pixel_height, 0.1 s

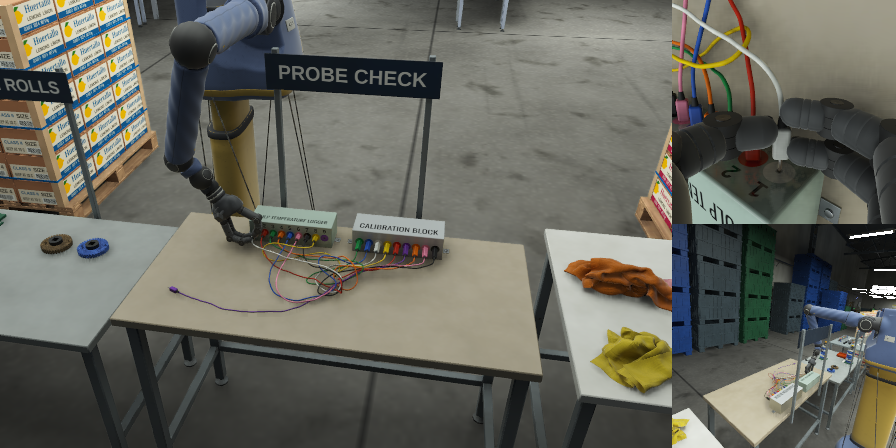R -281 1086 1621, 58 80 -13, -79 60 15, 3, tips 0 -16 159, 15 7 161, -15 13 160. Base. Camera 1123, 0 54 84, 100 0 0

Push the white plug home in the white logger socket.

R253236037500500500497t500520486i500482488m500483491 B500500500
